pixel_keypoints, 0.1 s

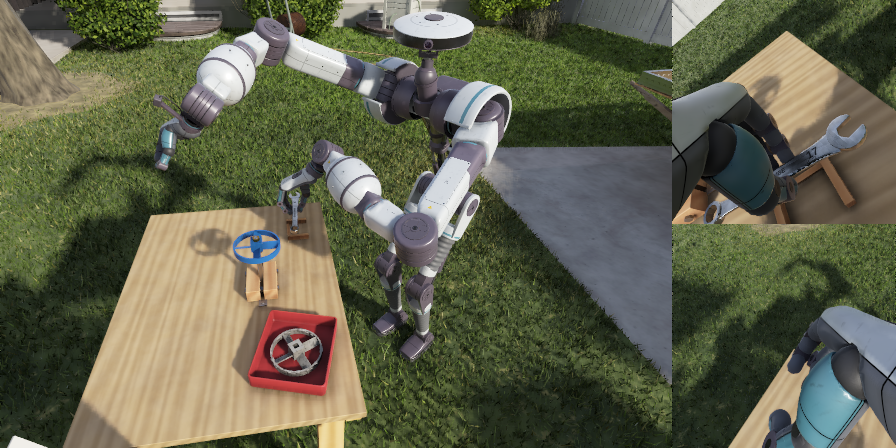R -509 -170 1145, -48 85 21, -41 -43 80, 30, tips 24 23 135, 24 93 137, 9 54 93. L -150 -60 1458, -3 81 58, 100 -2 8, 14, tips 20 -41 152, 29 -75 154, 5 -75 154. Base. Camera 1786, 1 -81 -59

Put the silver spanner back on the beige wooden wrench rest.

R339354500323415497322405503t500500500i500500500m500500500 L458444516462486515456485516t501481494i500511496m500507497 B500500500
